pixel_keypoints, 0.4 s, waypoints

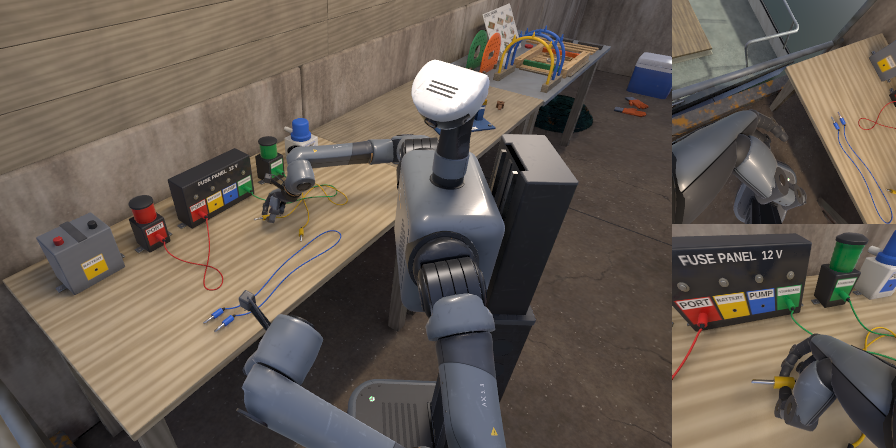R -221 -13 1423, -42 87 25, -24 -37 90, 2, tips 16 32 107, 25 57 109, 6 45 63, -14 43 56. L -105 215 795, 16 -10 98, 58 -79 -18, 48, tips 17 -2 124, 28 -90 125, 6 -44 75, -13 -40 66. Base. Camera 898, 0 -79 -61

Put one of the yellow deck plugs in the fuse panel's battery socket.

R437444495419491501420490495t504515493i499486491m500500501r500500500 L418720500449658501430697500t500499500i500500500m500500500r500500500
